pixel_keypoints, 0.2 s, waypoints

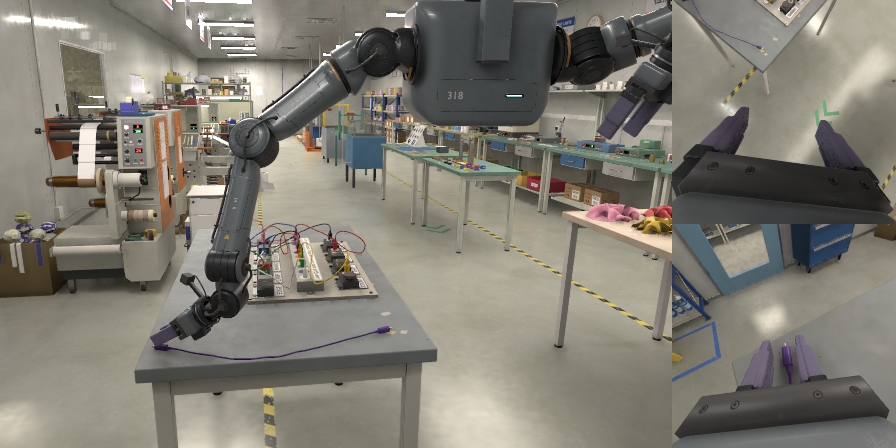R -410 263 1196, -83 46 31, 22 -24 95, 32. L 530 -177 943, -31 74 59, 79 -15 60, 94. Base. Camera 1408, 1 -97 -24

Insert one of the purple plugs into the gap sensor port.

R366639502322678502334663502 L826269500 B500500500
